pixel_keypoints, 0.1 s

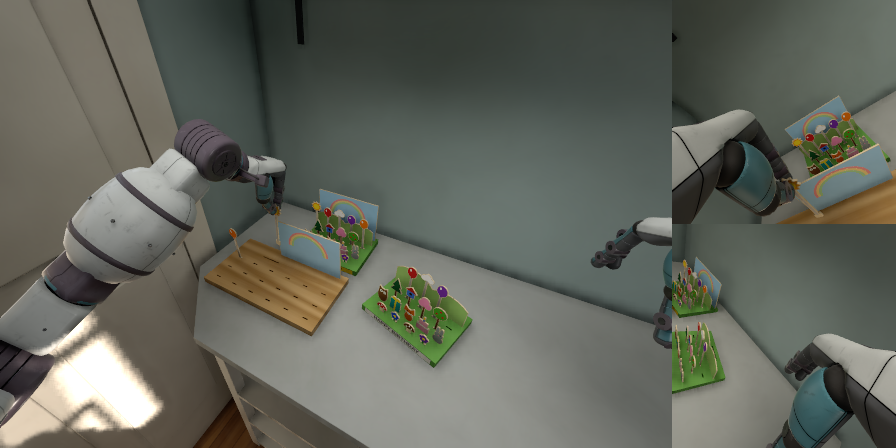R 444 102 462, 0 80 61, 13 -60 79, 119, tips 21 -14 152, 30 130 154, 6 130 155. L -151 -46 757, 1 68 73, -39 68 -63, 0, tips 21 -47 153, 25 -65 155, 9 -54 80. Base. Head 7 37. Camera 685, 0 -79 -61

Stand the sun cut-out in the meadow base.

R847507501826661501767552501 L451397465453465467459455473t502488496i502511496m500499499 B500500500
